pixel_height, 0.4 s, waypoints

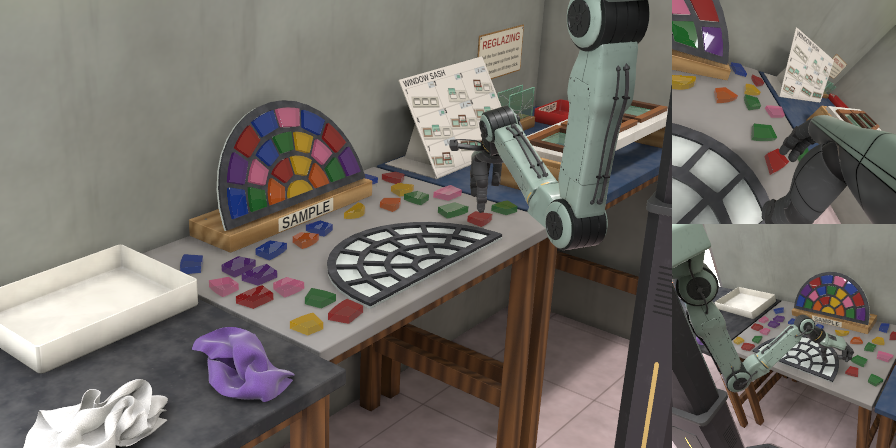R 358 832 2159, 0 100 3, 8 -3 100, 73, tips 19 10 148, 31 103 150, 8 103 149, -13 48 79. Base. Camera 927, 0 39 92, 100 -1 0

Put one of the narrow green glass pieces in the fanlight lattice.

R496185091498446499501t500500500i500500500m500500500r500500500
